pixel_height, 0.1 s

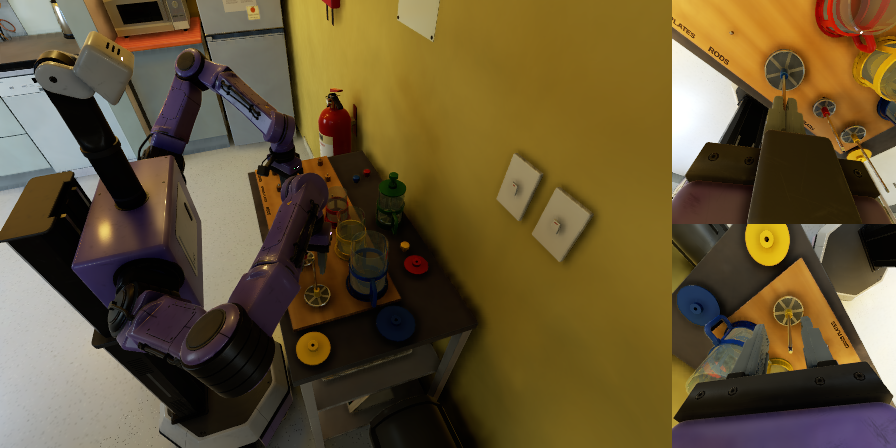R -76 643 515, -1 100 -7, -99 0 15, 42. L -159 653 810, 1 100 1, 76 0 -66, 5. Base. Camera 818, -2 70 71, 100 3 0

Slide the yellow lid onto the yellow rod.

R310290134487480502500 L289190165499570501495 B500500500
